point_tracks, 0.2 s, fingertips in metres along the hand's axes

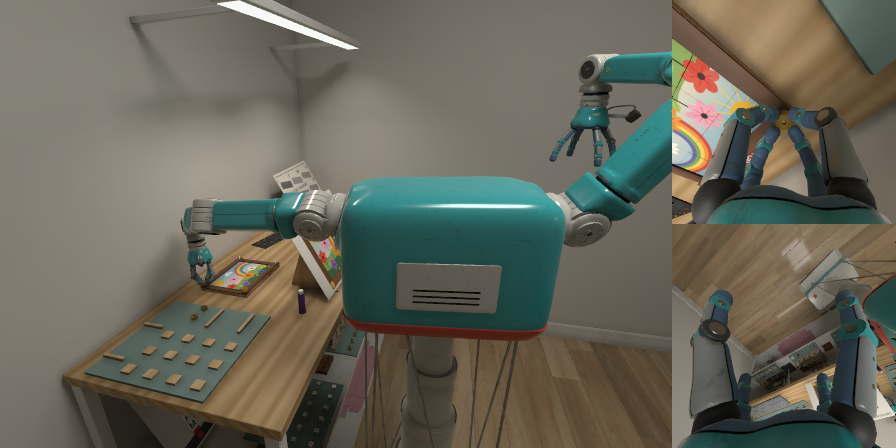R 654 -177 940, 4 94 35, -99 -1 15, 126, tips 0 -73 123, 72 0 123, 0 72 123, -72 0 123. L -476 201 1277, 4 94 34, -35 33 -88, 18, tips 0 16 123, 16 0 123, 0 -16 123, -16 0 123. Base. Camera 654, -4 -94 -35
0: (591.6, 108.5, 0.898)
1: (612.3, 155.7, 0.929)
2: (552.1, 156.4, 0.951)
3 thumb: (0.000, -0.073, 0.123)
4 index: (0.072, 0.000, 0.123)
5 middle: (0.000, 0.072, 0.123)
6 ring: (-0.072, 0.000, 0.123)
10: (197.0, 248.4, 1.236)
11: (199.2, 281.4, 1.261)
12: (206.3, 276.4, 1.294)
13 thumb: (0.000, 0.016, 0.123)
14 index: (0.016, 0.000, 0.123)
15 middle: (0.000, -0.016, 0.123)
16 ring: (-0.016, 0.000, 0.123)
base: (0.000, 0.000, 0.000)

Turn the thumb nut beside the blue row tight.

0: (591.4, 108.5, 0.899)
1: (612.3, 155.7, 0.930)
2: (552.0, 156.4, 0.951)
10: (197.0, 248.4, 1.237)
11: (199.1, 281.2, 1.263)
12: (206.4, 276.6, 1.293)
13 thumb: (0.000, 0.015, 0.123)
14 index: (0.015, 0.000, 0.123)
15 middle: (0.000, -0.015, 0.123)
16 ring: (-0.014, 0.000, 0.123)
